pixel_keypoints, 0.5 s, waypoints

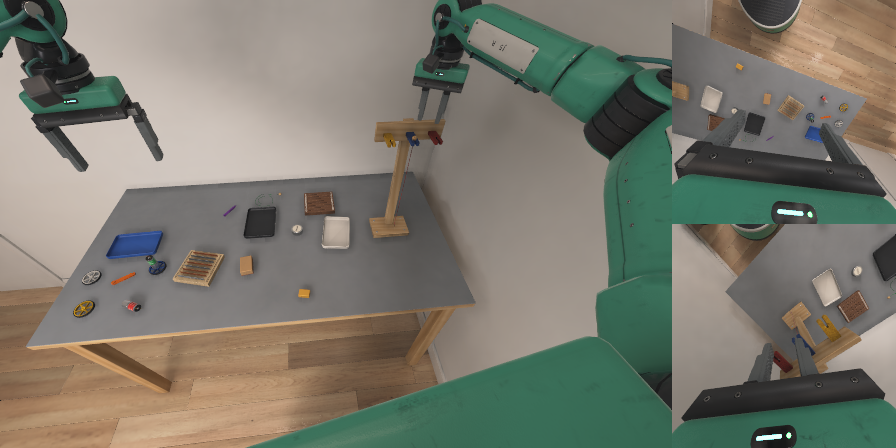R 238 -274 698, -1 68 73, -91 -31 28, 32. L -375 -115 475, 0 68 73, -97 19 -18, 110. Camera 1675, 0 -68 -73

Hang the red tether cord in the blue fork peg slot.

done
